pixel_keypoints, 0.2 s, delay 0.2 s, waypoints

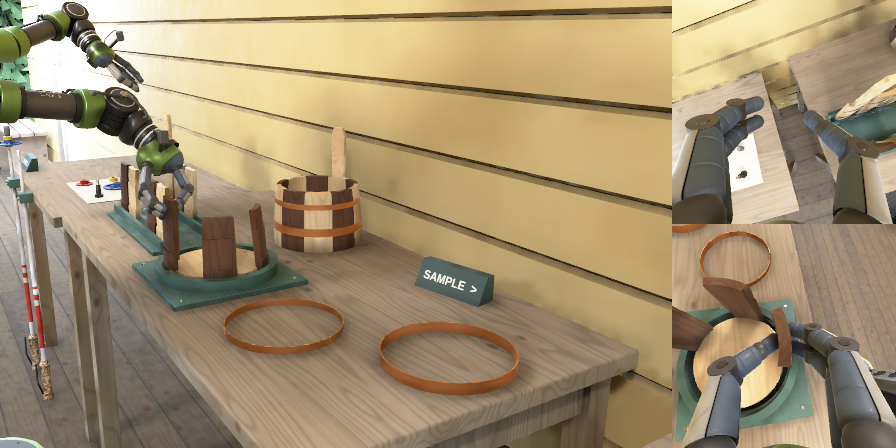R -317 -29 1311, 25 88 -41, -89 4 -45, 5, tips 0 -11 144, 12 11 146, -12 11 146. L -563 -392 1937, 66 60 46, 18 46 -87, 43, tips 0 31 146, 12 -30 147, -12 -30 147. Base. Camera 481, 0 -96 -27

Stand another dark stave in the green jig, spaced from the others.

R325405502338484502328485503t500529482i500476488m500475487 L265245500299296498300284502t500500500i500500500m500500500 B500500500
